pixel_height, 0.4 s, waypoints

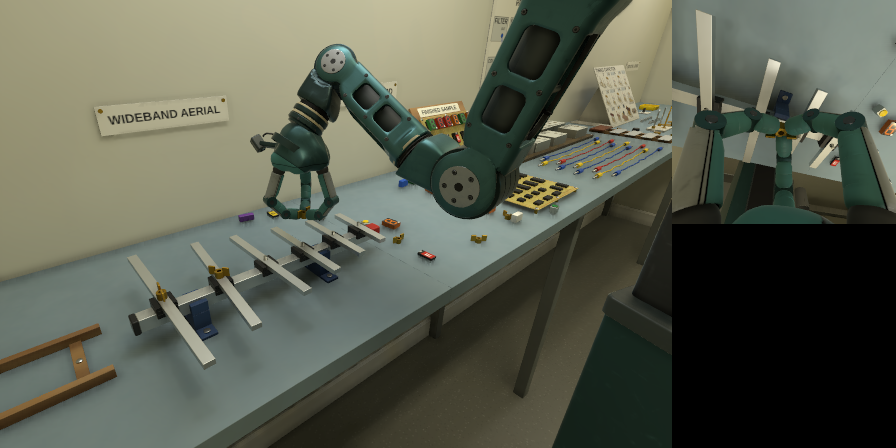R -55 273 590, 1 100 0, 87 -1 49, 9, tips 0 -14 135, 9 5 136, -11 6 137. Base. Camera 368, 0 44 90, 100 0 0

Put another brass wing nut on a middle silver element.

R271240089498476495491t500504498i497500499m508493493 B500500500
